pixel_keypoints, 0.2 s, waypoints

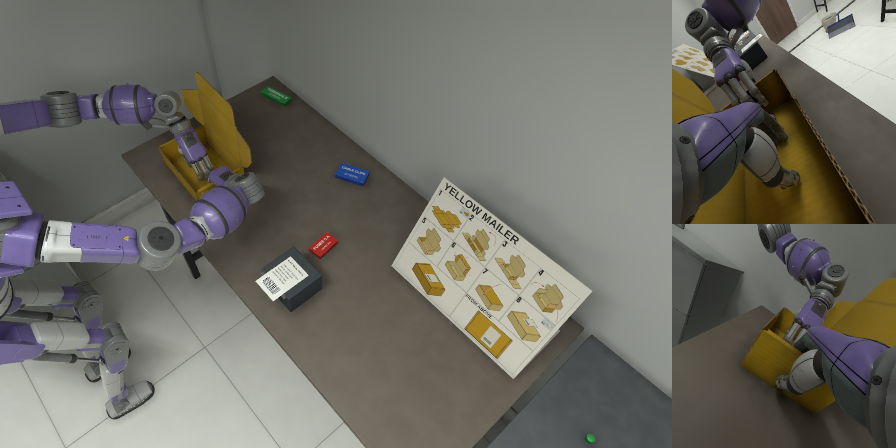R -347 -93 1540, -20 37 91, -62 -77 17, 9, tips 15 42 124, 21 67 125, 4 67 124, -13 66 121. L -440 -168 1612, -3 56 83, -65 -64 41, 50, tips 15 -14 124, 21 -79 125, 4 -80 125, -13 -80 122. Base. Camera 2026, 0 -59 -81

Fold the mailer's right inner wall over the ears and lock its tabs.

R385426501388460500381446501t500500500i500501500m500503500r500503500 L353384505353410506367433505t500500499i500497500m500498501r500500500 B500500500
